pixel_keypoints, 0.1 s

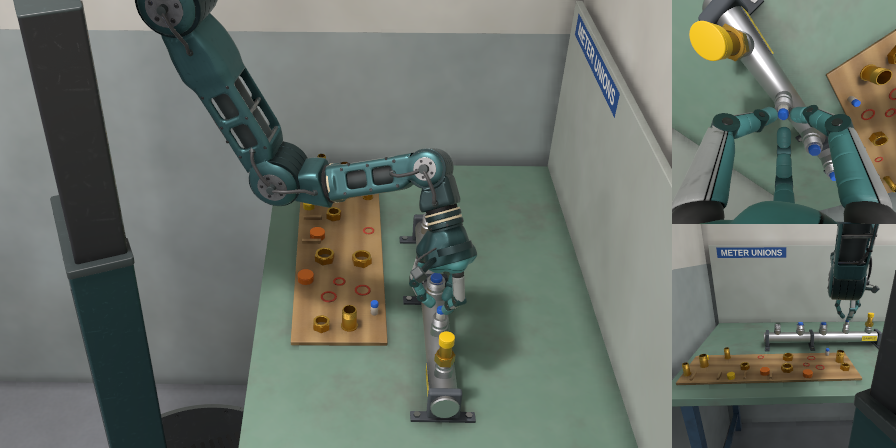R 184 133 1500, 0 80 60, -41 -54 73, 19, tips 0 -18 152, 15 9 153, -16 9 152. Base. Camera 1960, 0 -80 -60

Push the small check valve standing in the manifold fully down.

R610531499610620501599603498t500500500i499499500m500500500 B500500500
